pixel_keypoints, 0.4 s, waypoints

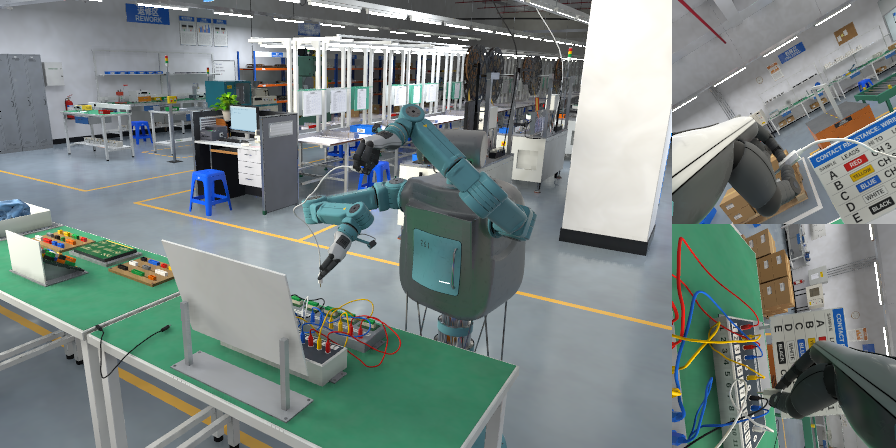R -43 154 1618, -58 77 26, -18 19 -97, 0, tips 15 37 124, 16 57 126, 7 45 63. L 58 -125 1351, -44 90 4, 43 17 89, 1, tips 19 -35 106, 19 -56 107, 6 -45 62. Base. Camera 832, 1 -96 -28

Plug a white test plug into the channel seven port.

R509485483486531486484534480t504526489i505474488m500500500 L543306481523372478521370483t501485493i504517487m500500500 B500500500
